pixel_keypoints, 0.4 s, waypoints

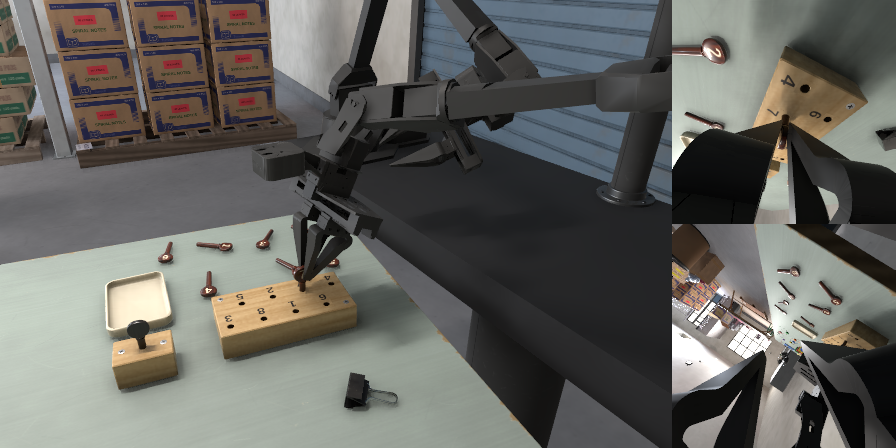R 82 -106 706, -90 43 10, 41 89 -18, 34. L -36 56 597, -36 91 21, 52 38 -77, 6. Camera 381, -1 -89 -45

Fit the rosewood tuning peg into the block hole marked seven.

R631336500547366499563415499 L506430499474570503466560495
